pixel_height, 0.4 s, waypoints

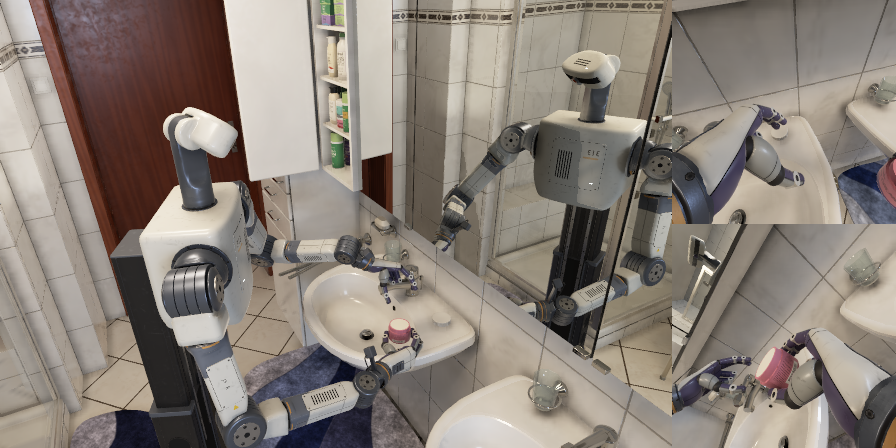R 135 909 1085, 5 0 100, 100 0 -5, 57, tips 14 11 124, 23 83 125, 6 83 125, -10 43 56, -22 42 51. L 159 888 1257, 34 85 -39, -87 13 -48, 84, tips 15 2 124, 24 -96 126, 7 -96 125, -10 -40 66, -22 -39 59. Base. Camera 1066, -2 45 89, 100 5 0

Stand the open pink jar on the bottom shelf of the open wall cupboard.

R404330161499500501485t503540490i499481497m500480494r500500500l500500500 L391295216463467481501t500501501m500500500r500500499l501500500 B500500500
